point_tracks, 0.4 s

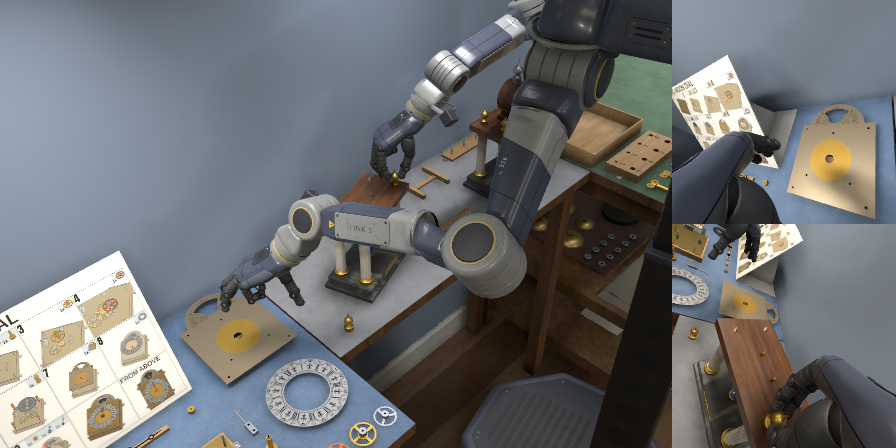R 122 -104 1452, 7 77 63, -98 17 -10, 10, tips 15 32 125, 23 57 126, 6 58 125, -10 43 56, -22 42 51. L -128 136 1261, 7 77 63, 99 3 -14, 96, tips 13 16 122, 22 -115 120, 4 -116 123, -14 -114 119, -21 -38 54. Base. Camera 1889, -7 -77 -63
0: (392.2, 124.0, 1.376)
1: (400.3, 172.1, 1.453)
2: (386.2, 174.5, 1.450)
3: (0.015, 0.032, 0.125)
4: (0.023, 0.057, 0.126)
5: (0.006, 0.058, 0.125)
6: (-0.010, 0.043, 0.056)
7: (-0.022, 0.042, 0.051)
10: (255.4, 248.4, 1.186)
11: (295.8, 299.1, 1.253)
12: (233.7, 296.5, 1.269)
13: (0.013, 0.016, 0.122)
14: (0.022, -0.115, 0.120)
15: (0.004, -0.116, 0.123)
16: (-0.014, -0.114, 0.119)
17: (-0.021, -0.038, 0.054)
base: (0.000, 0.000, 0.000)

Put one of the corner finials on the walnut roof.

0: (392.1, 124.6, 1.377)
1: (396.9, 175.1, 1.449)
2: (388.5, 172.6, 1.457)
3: (0.016, 0.051, 0.119)
4: (0.022, 0.049, 0.123)
5: (0.006, 0.050, 0.121)
6: (-0.010, 0.044, 0.056)
7: (-0.021, 0.042, 0.051)
10: (255.2, 248.6, 1.186)
11: (295.7, 299.3, 1.253)
12: (233.5, 296.7, 1.269)
14: (0.022, -0.117, 0.119)
15: (0.004, -0.117, 0.124)
16: (-0.014, -0.115, 0.119)
17: (-0.021, -0.037, 0.055)
